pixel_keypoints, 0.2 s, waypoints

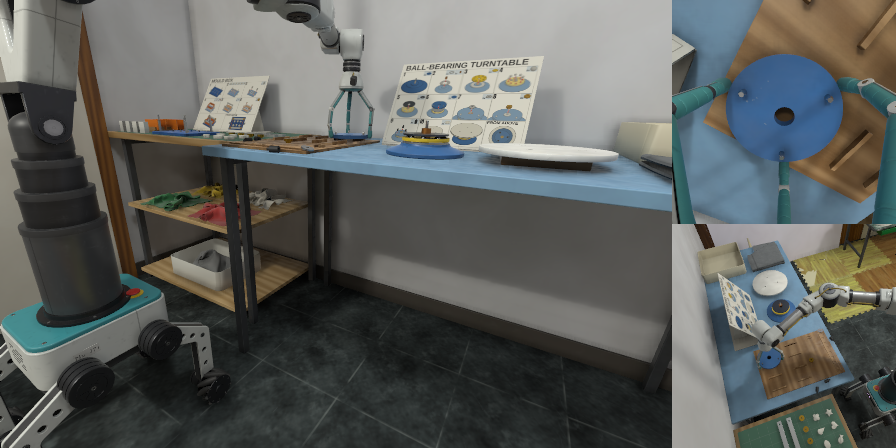R 49 -321 1141, -2 94 33, -89 -17 43, 140, tips 0 -76 199, 66 38 199, -67 39 199. Base. Camera 879, 2 -94 -33

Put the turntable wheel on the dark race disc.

R514312500530367504496364496t500524501i472484501m528484501 B500500500
